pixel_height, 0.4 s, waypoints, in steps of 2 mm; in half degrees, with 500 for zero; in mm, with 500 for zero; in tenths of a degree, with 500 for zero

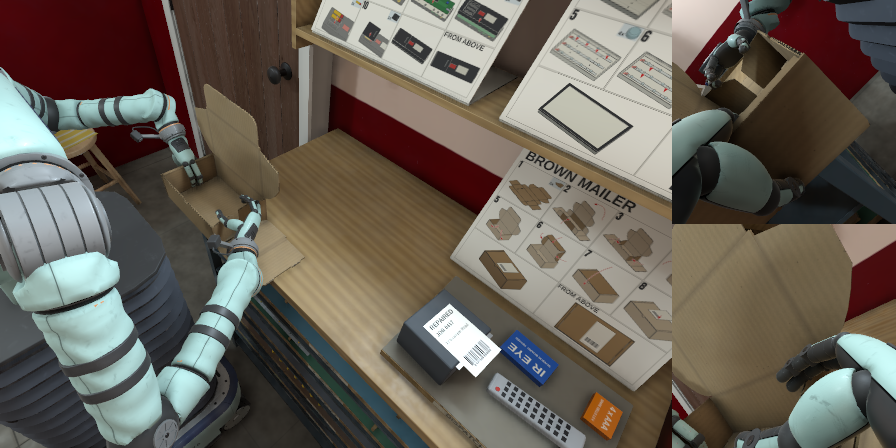R -197 610 617, -68 12 72, 71 -15 69, 51, tips 19 9 105, 18 73 105, 5 74 105. L -344 670 773, 11 99 -12, -70 16 70, 6, tips 13 -38 103, 17 -56 104, 3 -59 104. Base. Camera 1536, 5 72 69, 100 -7 0

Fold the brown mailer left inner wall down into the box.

R232208461500500500503t494497499i500500500m498500500 L191183427499501499494t502488495i500503499m500499500 B500500500
